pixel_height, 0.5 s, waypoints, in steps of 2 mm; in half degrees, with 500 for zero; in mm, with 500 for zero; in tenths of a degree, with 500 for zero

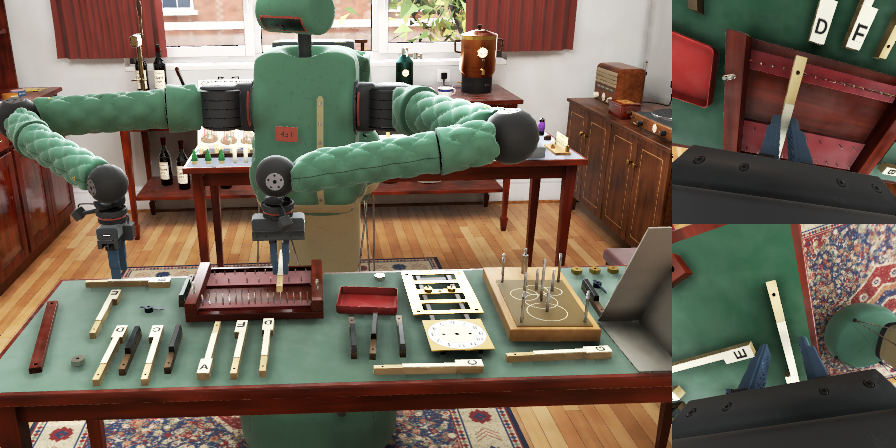R -514 646 1492, 0 100 0, -2 0 100, 40. L -130 608 1401, 0 100 0, -100 0 -3, 11. Base. Camera 1490, 0 34 94, 100 1 0

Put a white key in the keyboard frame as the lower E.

R118268422500500500500 L280270436501500501489 B500500500
